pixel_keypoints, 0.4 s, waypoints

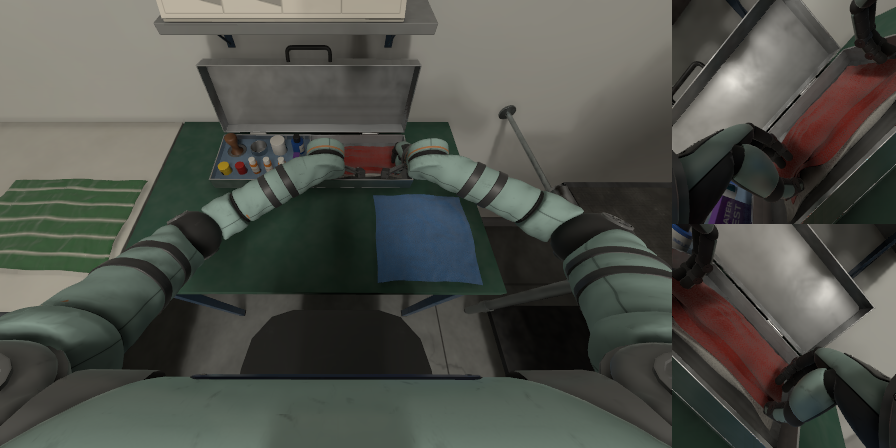R 174 -170 653, 0 30 95, 0 -95 30, 24, tips 13 21 105, 18 57 105, 3 58 106. L -8 -169 654, 0 30 95, 0 95 -30, 24, tips 12 -21 105, 18 -57 105, 3 -58 106. Base. Head 0 54. Camera 542, 0 -47 -88

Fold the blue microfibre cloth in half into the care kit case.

R574363455561421457560397465t500496500i500504500m500503500 L496362457496421458496397466t500504500i500496500m500496500 B500500500
